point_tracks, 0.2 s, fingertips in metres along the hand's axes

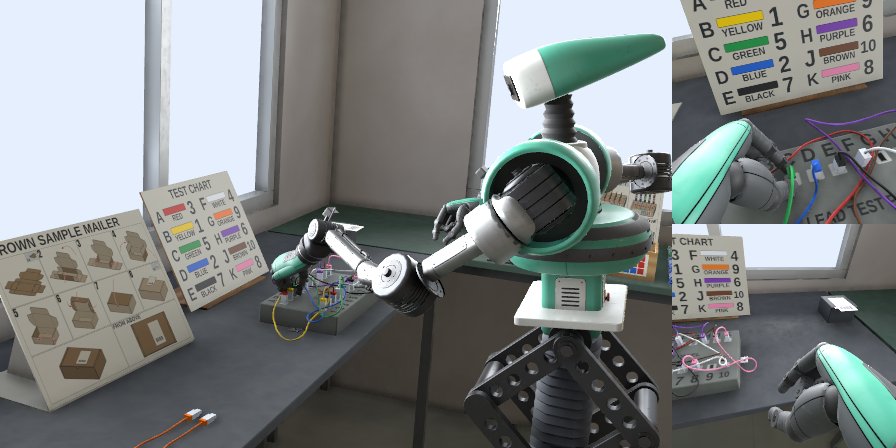R 272 34 2170, -50 85 -14, -63 -25 74, 9, tips 15 30 124, 15 64 125, 6 43 75, -10 41 66, -21 39 60. L -100 153 1983, 9 78 62, 97 8 -24, 1, tips 15 -35 125, 16 -56 126, 6 -45 63, -10 -43 56, -22 -42 51. Base. Camera 635, 6 -98 -21
0: (463.4, 196.7, 2.186)
1: (444.9, 237.8, 2.159)
2: (436.9, 234.9, 2.181)
3 thumb: (0.015, 0.030, 0.124)
4 index: (0.015, 0.064, 0.125)
5 middle: (0.006, 0.043, 0.075)
6 ring: (-0.010, 0.041, 0.066)
7 little: (-0.021, 0.039, 0.060)
10: (285.9, 249.5, 1.908)
11: (296.8, 288.7, 1.980)
12: (288.4, 287.9, 1.985)
13 thumb: (0.015, -0.035, 0.125)
14 index: (0.016, -0.056, 0.126)
15 middle: (0.006, -0.045, 0.063)
16 ring: (-0.010, -0.043, 0.056)
17 little: (-0.022, -0.042, 0.051)
base: (0.000, 0.000, 0.000)

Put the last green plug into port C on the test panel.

0: (462.9, 196.6, 2.187)
1: (444.5, 237.8, 2.160)
2: (436.3, 234.9, 2.182)
4 index: (0.015, 0.065, 0.125)
10: (285.6, 249.6, 1.909)
11: (296.7, 288.8, 1.980)
12: (288.5, 288.1, 1.985)
13 thumb: (0.016, -0.037, 0.123)
14 index: (0.016, -0.056, 0.124)
15 middle: (0.007, -0.043, 0.069)
16 ring: (-0.010, -0.041, 0.062)
17 little: (-0.021, -0.040, 0.056)
